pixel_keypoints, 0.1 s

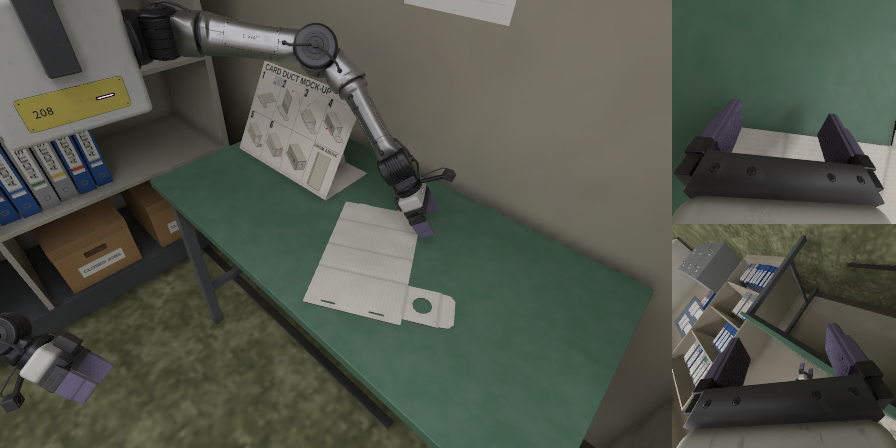R -449 290 710, 80 56 23, -30 3 95, 94. L 239 -12 995, 55 72 43, -28 64 -72, 94. Base. Camera 704, 1 -74 -67

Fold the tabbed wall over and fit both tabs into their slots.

R196686505250743506269715504 L568445510587518510591477509 B500500500
